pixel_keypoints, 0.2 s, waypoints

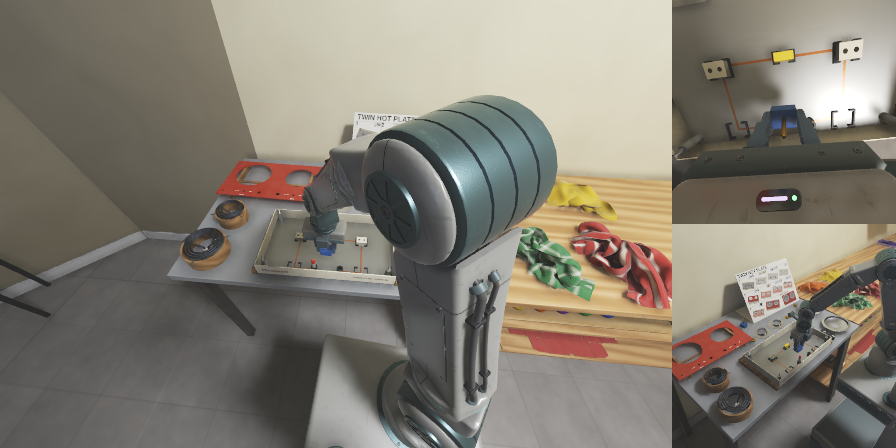R -29 73 678, 1 58 81, 99 10 -9, 35. Base. Camera 633, 0 -66 -75

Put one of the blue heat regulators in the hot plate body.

R505513482498545484513547486
